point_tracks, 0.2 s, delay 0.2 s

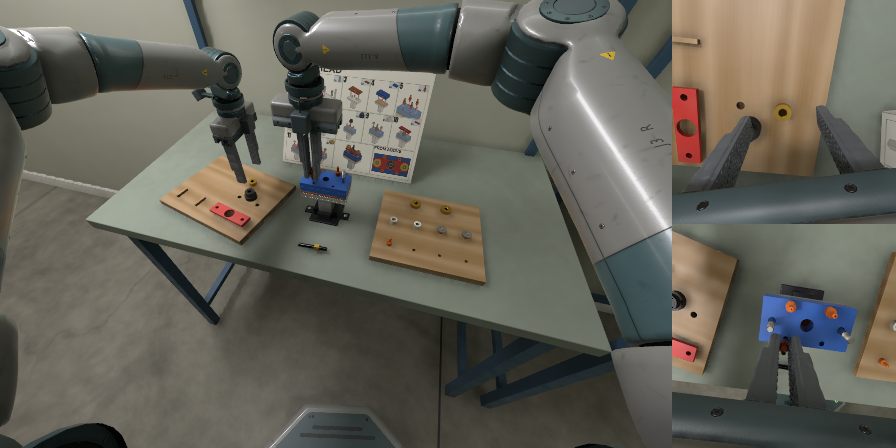R -55 -120 625, 0 66 75, 96 20 -17, 11. L -245 -155 760, 0 66 76, 26 -73 63, 76. Base. Head 2 49. Camera 1400, 0 -65 -76
0: (307.1, 122.7, 0.535)
1: (304.9, 170.1, 0.628)
2: (317.7, 172.3, 0.623)
10: (236.3, 128.9, 0.669)
11: (255.6, 158.2, 0.790)
12: (239.6, 178.7, 0.730)
base: (0.000, 0.000, 0.000)
head: (0.033, 0.855)

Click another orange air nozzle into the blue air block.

0: (308.4, 128.5, 0.544)
1: (308.3, 174.8, 0.636)
2: (316.4, 176.3, 0.632)
10: (236.4, 128.9, 0.669)
11: (255.7, 158.2, 0.790)
12: (239.7, 178.7, 0.730)
